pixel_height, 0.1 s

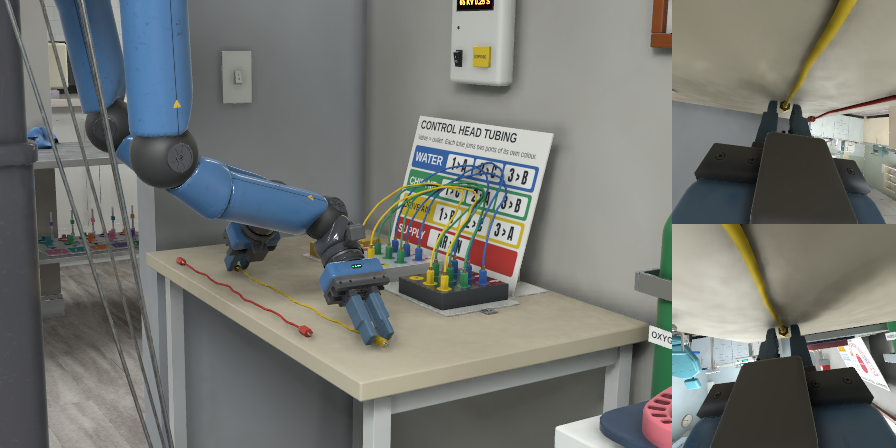R 65 447 1395, 36 67 -65, 87 0 50, 20. L -195 445 1847, -37 67 65, -87 0 -50, 20. Base. Camera 466, 0 20 98, 100 -1 0

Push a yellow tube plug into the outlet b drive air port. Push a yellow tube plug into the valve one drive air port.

R376331020500500500480 L236261020500500500480 B500500500
